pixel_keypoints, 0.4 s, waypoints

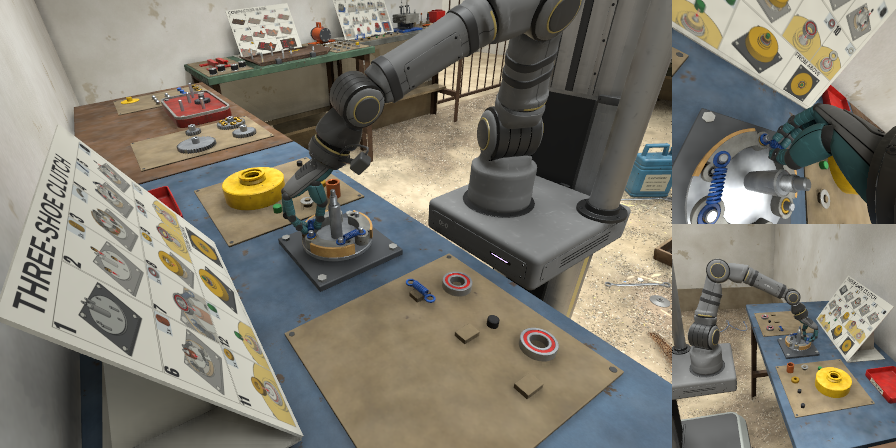R -43 1 655, 17 82 54, -99 16 6, 8, tips 13 29 104, 20 50 105, 5 50 105. Base. Camera 405, -8 -84 -54

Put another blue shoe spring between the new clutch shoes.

R456384482483483484462488484t500496500i500504500m500503500
